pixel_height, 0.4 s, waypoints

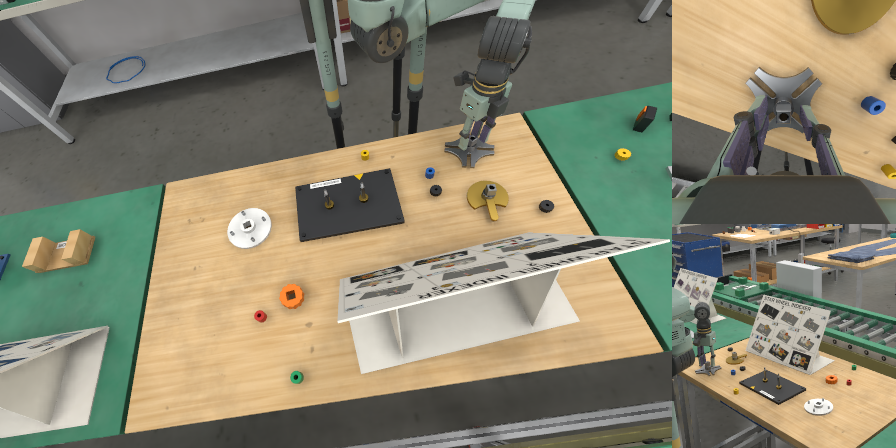R 248 629 571, 0 100 0, -84 0 -54, 41. Base. Camera 674, -12 86 49, 99 14 0

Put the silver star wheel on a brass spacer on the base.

R471136045500500500461
